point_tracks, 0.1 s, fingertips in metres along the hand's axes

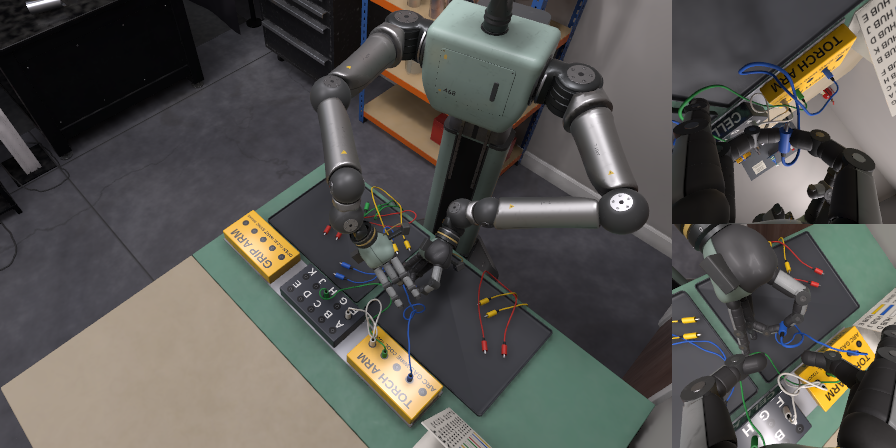R 155 118 1241, 57 58 59, 17 62 -77, 35, tips 0 -27 129, 23 102 129, 0 26 131, -23 102 129. L 201 172 1293, -52 85 1, 33 21 -92, 6, tips 0 14 127, 23 -87 141, 0 -10 130, -23 -89 140. Base. Camera 1271, -1 -59 -81
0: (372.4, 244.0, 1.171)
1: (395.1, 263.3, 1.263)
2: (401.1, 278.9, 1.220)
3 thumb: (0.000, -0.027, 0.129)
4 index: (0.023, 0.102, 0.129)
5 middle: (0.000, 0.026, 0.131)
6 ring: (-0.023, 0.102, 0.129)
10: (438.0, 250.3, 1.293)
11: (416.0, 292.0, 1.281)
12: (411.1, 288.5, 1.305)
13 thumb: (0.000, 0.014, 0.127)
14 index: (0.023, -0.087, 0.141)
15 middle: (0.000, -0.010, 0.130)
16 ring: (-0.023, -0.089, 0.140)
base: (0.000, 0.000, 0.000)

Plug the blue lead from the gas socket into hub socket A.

0: (376.2, 248.4, 1.167)
1: (400.1, 265.5, 1.259)
2: (400.6, 284.1, 1.223)
4 index: (0.023, 0.102, 0.130)
6 ring: (-0.023, 0.102, 0.130)
10: (431.9, 247.8, 1.293)
11: (413.5, 291.1, 1.279)
12: (409.8, 289.2, 1.297)
13 thumb: (0.000, -0.002, 0.117)
15 middle: (0.000, 0.018, 0.109)
16 ring: (-0.023, -0.090, 0.140)
